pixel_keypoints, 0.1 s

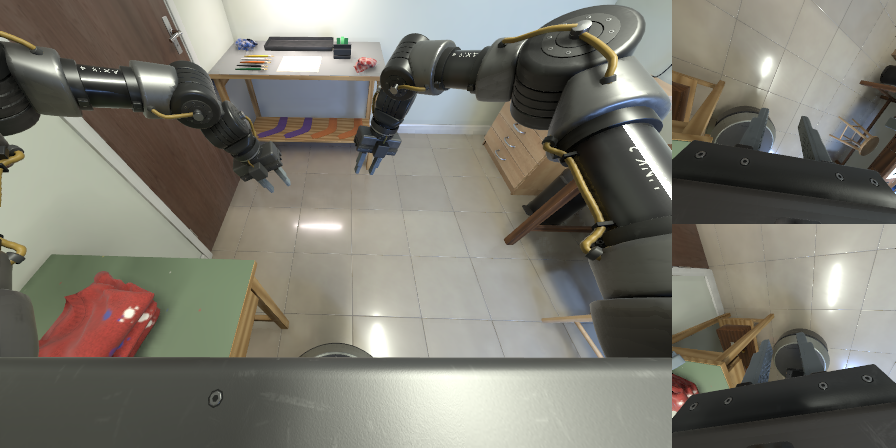R 85 -162 663, -24 58 78, 96 2 28, 35. L -163 -113 638, 32 44 84, 93 -33 -19, 42. Base. Head 0 54. Camera 1383, 0 -58 -81

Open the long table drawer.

R544363497519416498536418498 L414396498452434498433446498 B481500500 E500500
